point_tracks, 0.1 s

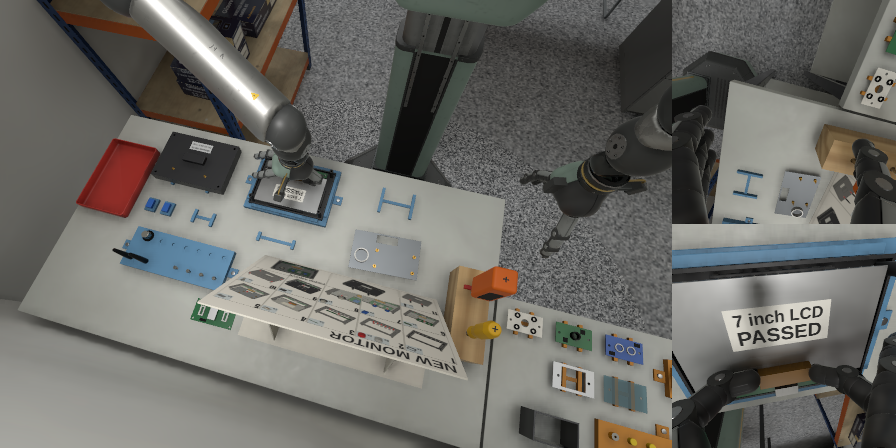R -106 -118 844, -9 16 98, -96 -28 -5, 40, tips 0 -29 128, 23 94 136, 0 29 132, -23 103 128. L 401 -20 642, 3 34 94, -8 94 -34, 126, tips 0 76 145, 23 -74 147, 0 -74 147, -23 -74 147. Base. Camera 789, -2 -35 -94
0: (291.9, 160.3, 0.726)
1: (304.9, 180.0, 0.845)
2: (282.0, 173.3, 0.843)
3: (0.000, -0.029, 0.128)
4: (0.023, 0.094, 0.136)
5: (0.000, 0.029, 0.132)
6: (-0.023, 0.103, 0.128)
10: (583.2, 184.9, 0.530)
11: (546.4, 248.9, 0.618)
12: (536.8, 179.0, 0.667)
13: (0.000, 0.076, 0.145)
14: (0.023, -0.074, 0.147)
15: (0.000, -0.074, 0.147)
16: (-0.023, -0.074, 0.147)
base: (0.000, 0.000, 0.000)

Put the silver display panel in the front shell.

0: (292.3, 160.9, 0.731)
1: (302.4, 179.7, 0.850)
2: (285.3, 174.7, 0.848)
3: (0.000, -0.012, 0.120)
4: (0.023, 0.098, 0.133)
5: (0.000, -0.001, 0.115)
10: (583.2, 184.7, 0.530)
11: (546.5, 248.7, 0.618)
12: (536.8, 178.9, 0.667)
